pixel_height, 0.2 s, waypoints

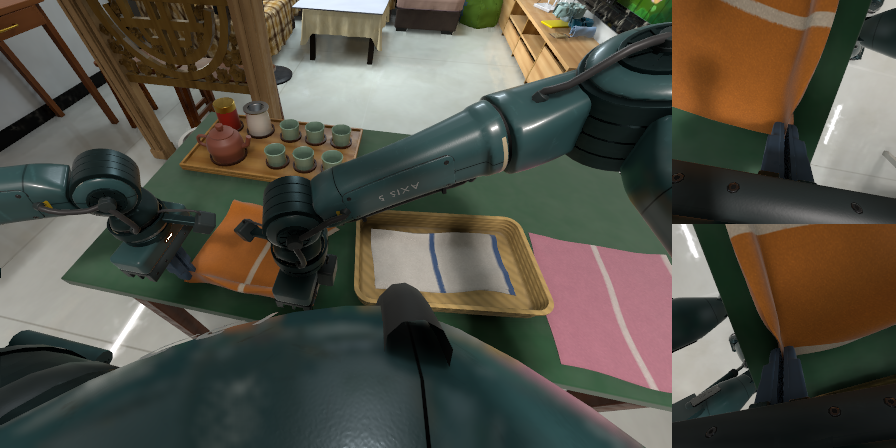R -44 430 189, 1 100 0, 20 0 98, 3. L -264 429 231, 0 100 -1, -20 -1 -98, 3. Base. Head 12 52. Camera 457, 0 79 62, 100 0 0

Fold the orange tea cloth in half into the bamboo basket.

R308292029500500500502 L185269030500500500503 B500500500 E499500
